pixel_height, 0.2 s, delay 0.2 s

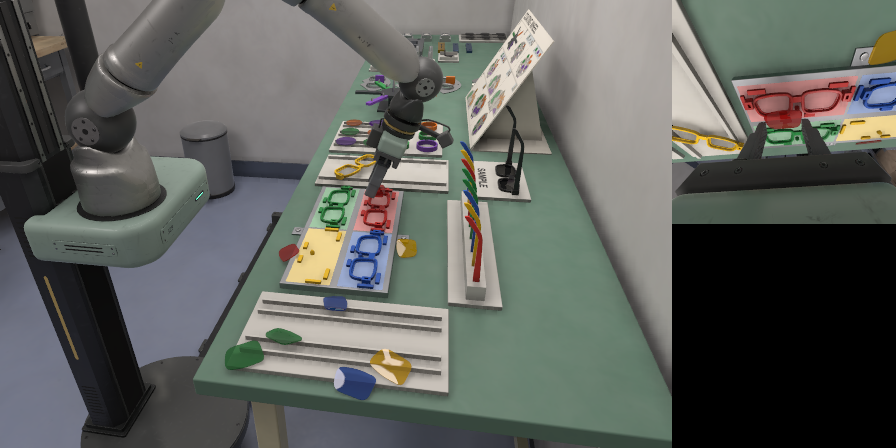R 61 465 925, -36 93 6, -18 0 -98, 49. Camera 522, -1 51 86, 100 3 0

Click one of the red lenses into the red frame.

R375180057501499500497
